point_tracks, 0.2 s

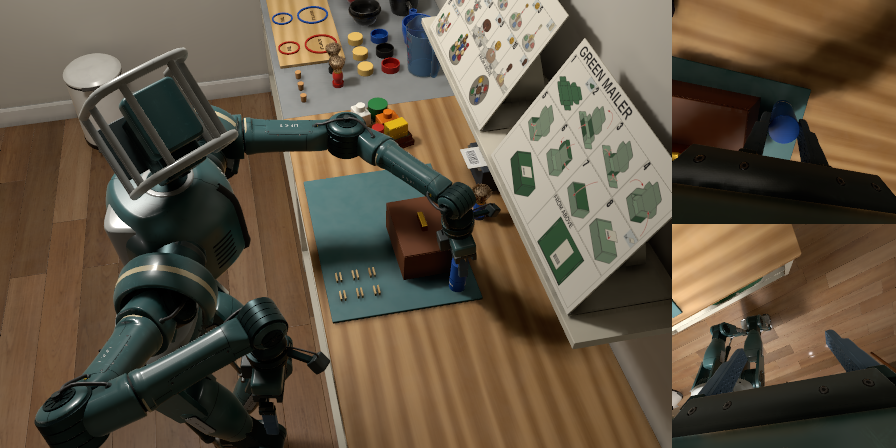R -102 291 1276, 4 69 73, -4 73 -68, 110. L 279 90 1696, 15 66 74, 17 72 -68, 37. Base. Camera 2242, -4 -69 -73
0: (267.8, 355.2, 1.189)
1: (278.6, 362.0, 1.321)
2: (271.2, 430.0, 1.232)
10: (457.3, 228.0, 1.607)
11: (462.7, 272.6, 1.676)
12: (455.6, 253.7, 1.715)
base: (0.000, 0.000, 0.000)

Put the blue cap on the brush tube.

0: (267.9, 355.4, 1.189)
1: (278.7, 362.2, 1.321)
2: (271.3, 430.2, 1.232)
10: (457.3, 228.1, 1.607)
11: (463.6, 274.7, 1.672)
12: (454.9, 251.8, 1.719)
